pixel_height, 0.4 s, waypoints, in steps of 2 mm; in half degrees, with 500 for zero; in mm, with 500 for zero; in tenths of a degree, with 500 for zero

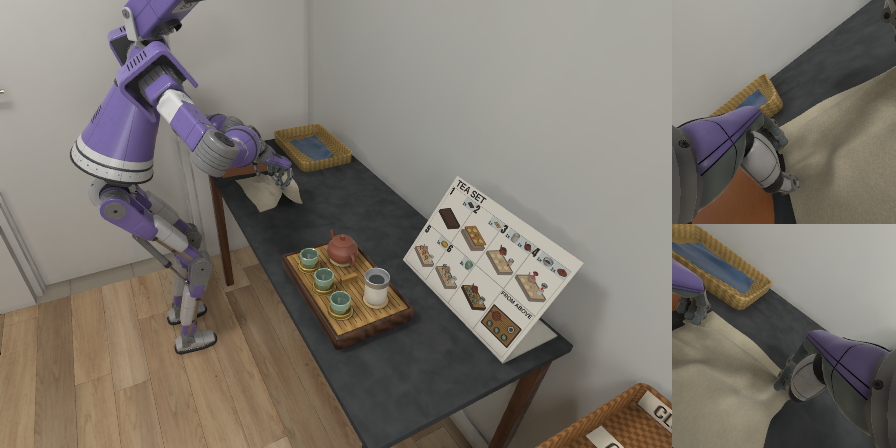R -173 798 1343, 0 100 0, 90 0 44, 0, tips 11 50 118, 20 39 121, 3 57 124, -13 47 121. L -245 849 1518, 4 100 2, -89 4 -45, 50, tips 15 -14 124, 21 -79 125, 4 -80 125, -12 -80 121. Base. Camera 1636, 2 59 81, 100 -3 0

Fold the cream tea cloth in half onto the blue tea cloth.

R279182419t508521487i498486491m501492496r500500501 L266172390500500500501t500500500i500499500m500500500r500500500 B500500500
